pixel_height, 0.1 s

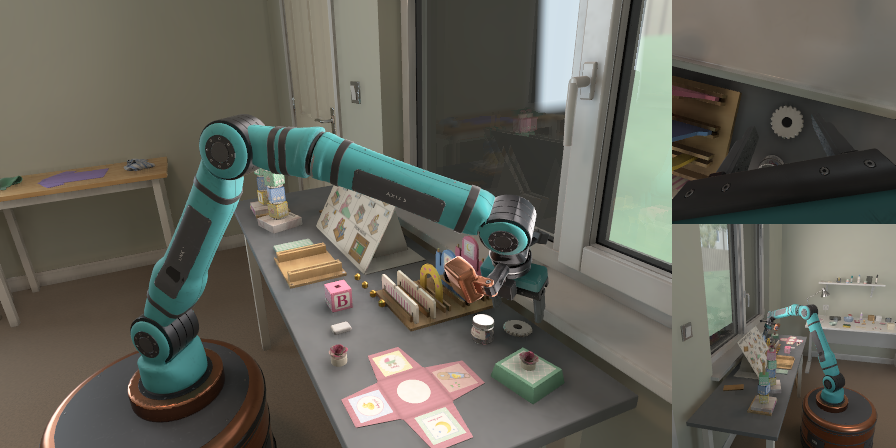R 332 499 772, 24 93 26, 72 1 -69, 75. Base. Camera 553, -3 35 94, 100 7 0

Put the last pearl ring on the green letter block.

R518314035500502500500 B500500500
